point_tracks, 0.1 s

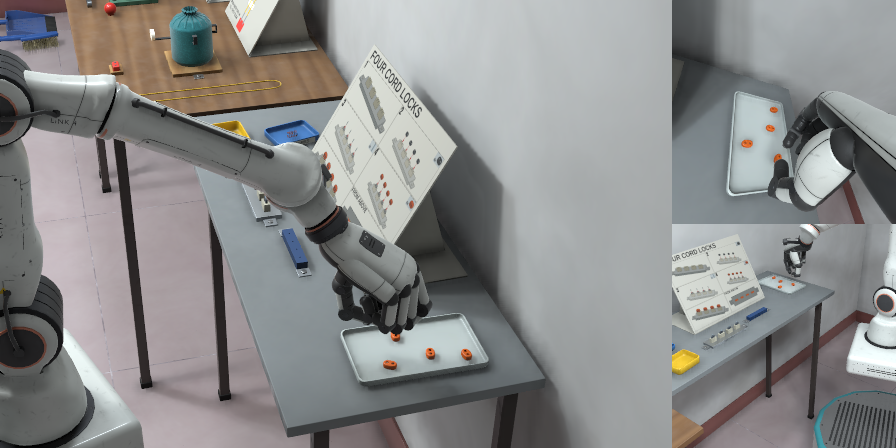R 67 159 1613, -2 84 55, 97 15 -20, 10, tips 24 44 155, 25 89 157, 9 61 105, -14 57 94, -30 55 85. Base. Camera 1077, 1 -84 -55
0: (382.1, 262.6, 1.547)
1: (369.2, 324.8, 1.616)
2: (388.4, 328.1, 1.610)
3: (0.024, 0.044, 0.155)
4: (0.025, 0.089, 0.157)
5: (0.009, 0.061, 0.105)
6: (-0.014, 0.057, 0.094)
7: (-0.030, 0.055, 0.085)
base: (0.000, 0.000, 0.000)

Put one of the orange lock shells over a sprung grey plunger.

0: (390.7, 287.2, 1.539)
1: (377.7, 348.9, 1.607)
2: (396.6, 352.7, 1.600)
5: (0.009, 0.062, 0.105)
6: (-0.014, 0.058, 0.093)
